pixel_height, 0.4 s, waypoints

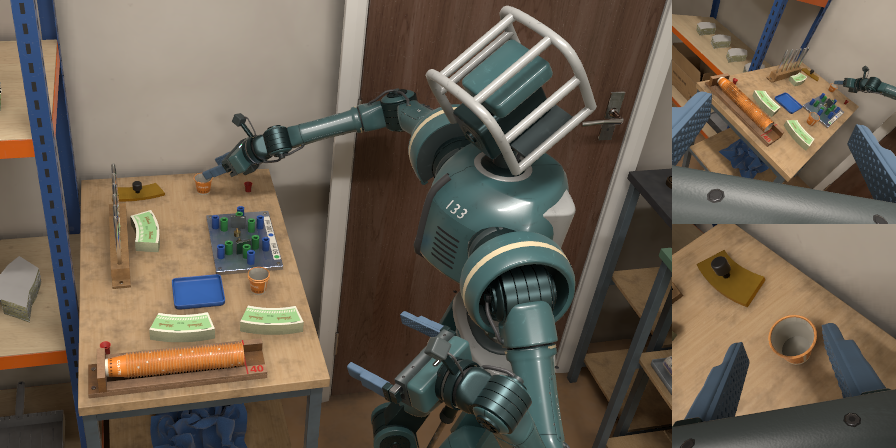R -221 1200 1839, -76 59 28, 34 -1 94, 60. L 132 892 919, -70 20 69, 66 -20 73, 110. Base. Camera 1287, 4 59 80, 100 -7 0

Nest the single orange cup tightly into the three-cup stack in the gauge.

R205180038500500500500 L382344395 B500500500
